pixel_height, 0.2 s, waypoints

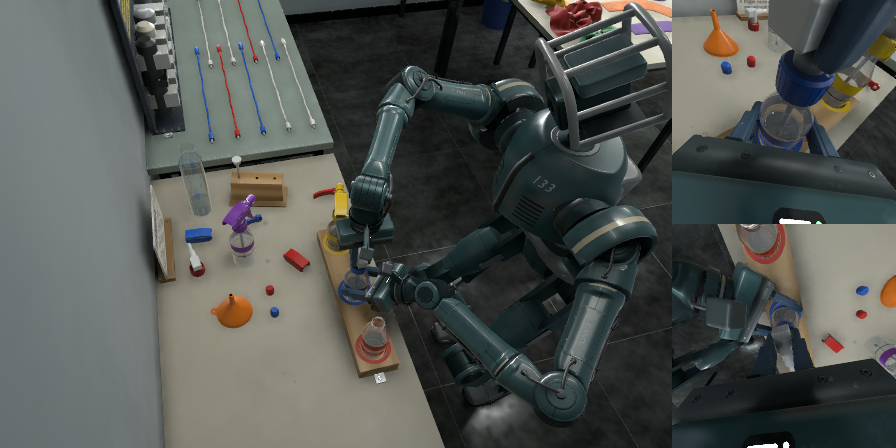R 93 905 638, 0 100 -1, -98 0 -21, 20. L 85 1012 649, -76 48 44, 50 -1 87, 57. Base. Camera 1087, 3 78 63, 100 -4 0

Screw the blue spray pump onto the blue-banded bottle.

R360258182500501500480 L352280075499501500492 B500500500
